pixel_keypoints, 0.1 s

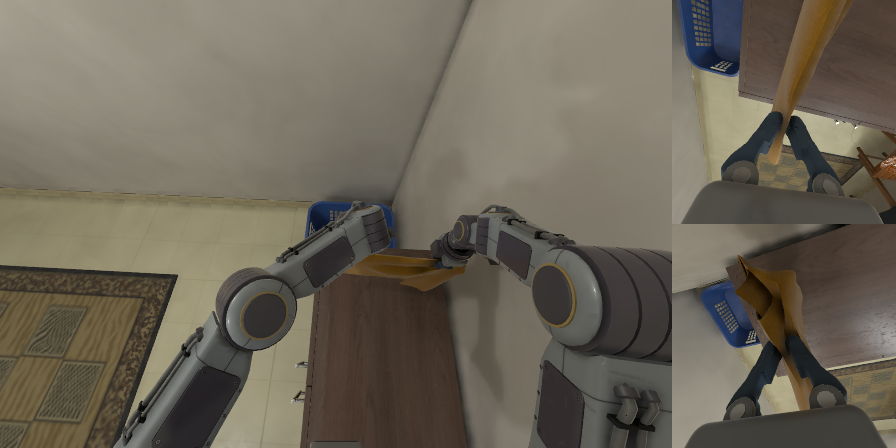R 269 95 625, 0 45 89, -5 89 -45, 5. L 40 82 631, 0 45 89, -5 89 -45, 4. Base. Head 0 63. Camera 849, 0 -45 -89

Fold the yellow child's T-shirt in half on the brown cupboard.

R623526500601548497602557503 L517518501514550503514541498 B500500500
